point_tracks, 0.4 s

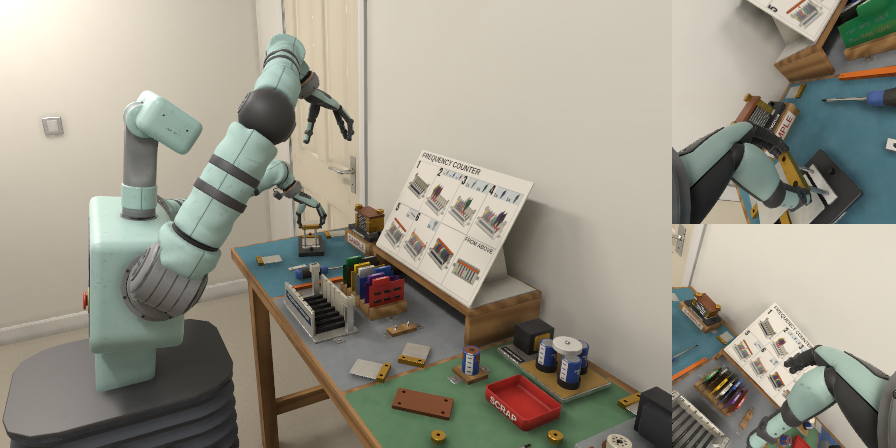R -20 -196 1168, 2 94 33, 91 -16 39, 81, tips 13 -10 103, 18 89 104, 3 90 105. L -82 3 1676, 2 94 35, -100 4 -5, 51, tips 13 -6 104, 17 -70 106, 3 -70 106. Base. Camera 658, -2 -94 -33
0: (324.7, 81.5, 1.128)
1: (305.6, 138.5, 1.148)
2: (346.4, 134.4, 1.187)
3: (0.013, -0.010, 0.103)
4: (0.018, 0.089, 0.104)
5: (0.003, 0.090, 0.105)
10: (308.3, 188.3, 1.634)
11: (298.9, 224.3, 1.675)
12: (320.7, 223.4, 1.678)
13: (0.013, -0.006, 0.104)
14: (0.017, -0.070, 0.106)
15: (0.003, -0.070, 0.106)
base: (0.000, 0.000, 0.000)

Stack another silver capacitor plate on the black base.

0: (324.6, 81.5, 1.128)
1: (305.5, 138.5, 1.148)
2: (346.3, 134.4, 1.187)
10: (308.6, 194.9, 1.641)
11: (303.9, 230.4, 1.682)
12: (316.3, 229.9, 1.684)
13: (0.013, -0.027, 0.102)
14: (0.017, -0.058, 0.105)
15: (0.004, -0.062, 0.104)
